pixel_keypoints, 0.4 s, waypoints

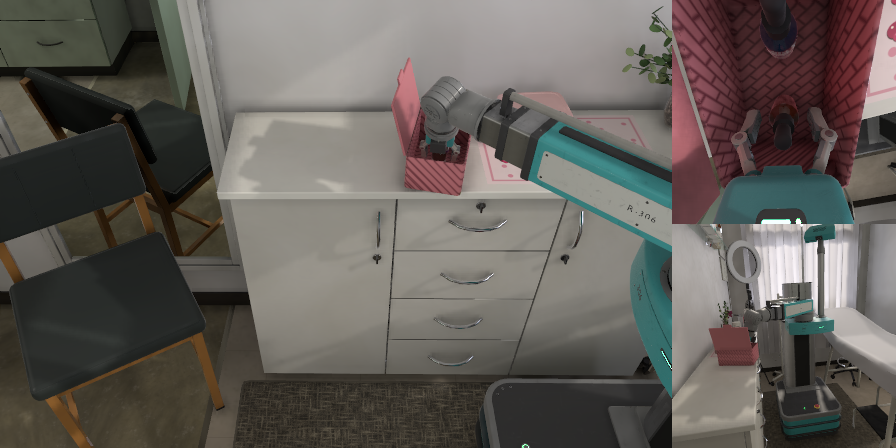R 226 -151 1328, 11 44 89, 97 17 -20, 51. Camera 890, -2 -71 -71

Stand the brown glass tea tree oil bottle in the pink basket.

R607313466587360469621367469
